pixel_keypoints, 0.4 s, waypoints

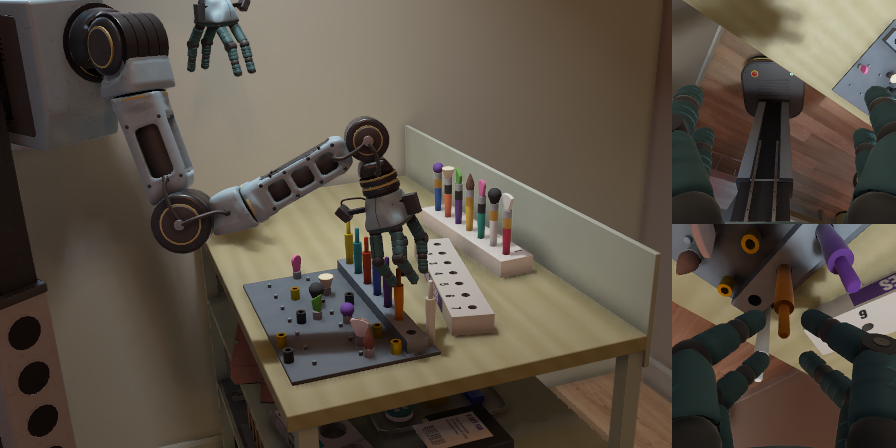R 112 75 1205, 30 93 20, 46 -32 83, 24, tips 19 -20 131, 19 20 131, -19 20 131, -19 -20 131. L -229 -313 1509, 4 94 35, 78 18 -60, 112, tips 19 66 131, 19 -66 131, -19 -66 131, -19 66 131. Base. Camera 610, -5 -94 -35

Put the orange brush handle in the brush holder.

R549483507564597505576579508t500500500i500500500m500500500r500500500 L379170500 B500500500
